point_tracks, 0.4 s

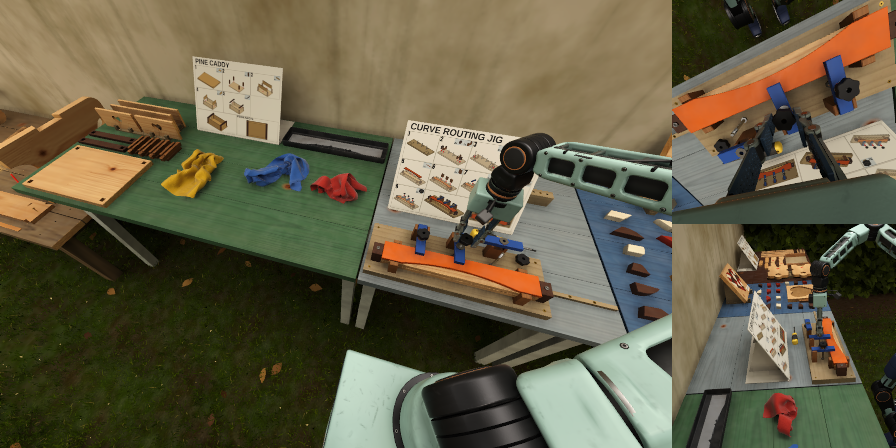R 360 37 722, -1 60 80, -91 -33 25, 34. Base. Camera 1529, 0 -61 -80
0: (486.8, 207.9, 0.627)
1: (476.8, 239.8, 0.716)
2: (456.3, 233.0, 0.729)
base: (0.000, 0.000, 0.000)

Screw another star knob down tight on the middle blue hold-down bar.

0: (486.2, 209.1, 0.629)
1: (474.5, 240.0, 0.719)
2: (457.8, 234.5, 0.730)
